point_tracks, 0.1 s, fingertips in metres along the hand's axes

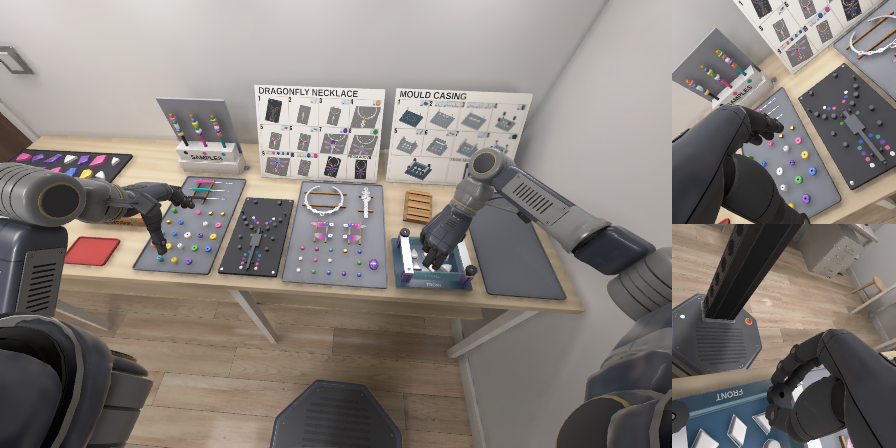R 244 85 633, 0 60 80, -70 57 -43, 18, tips 15 30 124, 23 63 125, 6 64 125, -10 43 56, -22 42 51. L -333 2 543, 0 61 79, -9 79 -61, 96, tips 15 12 123, 21 -106 124, 4 -106 125, -13 -107 122, -28 -104 102. Base. Camera 664, 0 -61 -80
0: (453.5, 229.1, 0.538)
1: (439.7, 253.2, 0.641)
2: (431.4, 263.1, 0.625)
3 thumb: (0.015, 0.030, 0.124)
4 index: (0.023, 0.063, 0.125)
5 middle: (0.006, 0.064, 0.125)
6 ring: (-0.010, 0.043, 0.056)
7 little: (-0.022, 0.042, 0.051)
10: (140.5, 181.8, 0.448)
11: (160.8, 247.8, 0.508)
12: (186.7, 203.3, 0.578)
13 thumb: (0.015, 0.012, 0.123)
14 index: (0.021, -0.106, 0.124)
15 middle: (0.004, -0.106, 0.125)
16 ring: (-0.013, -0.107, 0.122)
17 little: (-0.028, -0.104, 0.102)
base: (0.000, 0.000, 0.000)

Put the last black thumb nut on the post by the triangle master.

0: (437.9, 230.5, 0.537)
1: (423.8, 255.7, 0.639)
2: (420.8, 263.2, 0.626)
3 thumb: (0.016, 0.043, 0.121)
4 index: (0.022, 0.058, 0.123)
5 middle: (0.006, 0.058, 0.123)
6 ring: (-0.010, 0.044, 0.056)
7 little: (-0.021, 0.042, 0.051)
10: (140.5, 182.0, 0.448)
11: (160.9, 247.9, 0.508)
12: (186.7, 203.4, 0.579)
